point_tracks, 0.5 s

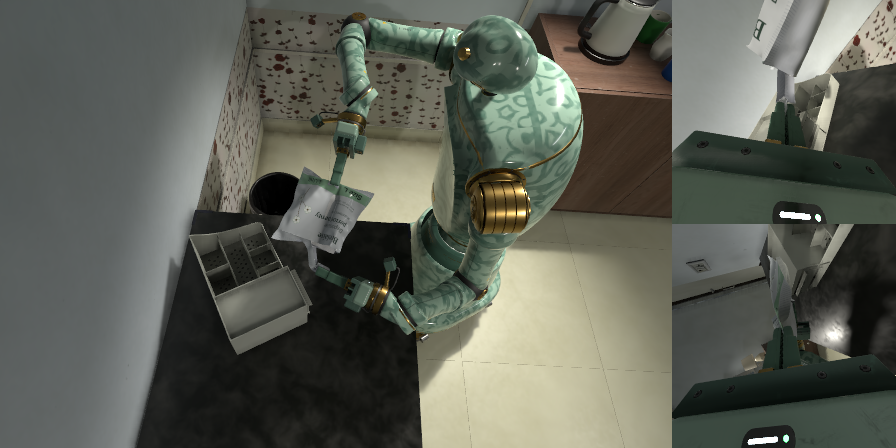R -1 -99 984, -26 96 -11, 6 12 99, 2. L -31 109 975, -89 -40 19, 17 8 98, 2. Camera 1795, 6 -51 -86
0: (347.9, 130.4, 0.997)
1: (334.3, 178.5, 0.973)
2: (334.9, 180.6, 0.995)
10: (369.3, 294.2, 0.952)
11: (322.1, 271.0, 0.986)
12: (320.2, 271.3, 0.964)

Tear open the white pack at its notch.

0: (348.8, 130.9, 1.019)
1: (343.4, 180.1, 1.001)
2: (343.2, 181.5, 1.022)
10: (372.8, 302.0, 0.940)
11: (323.0, 281.7, 0.969)
12: (322.1, 280.6, 0.950)
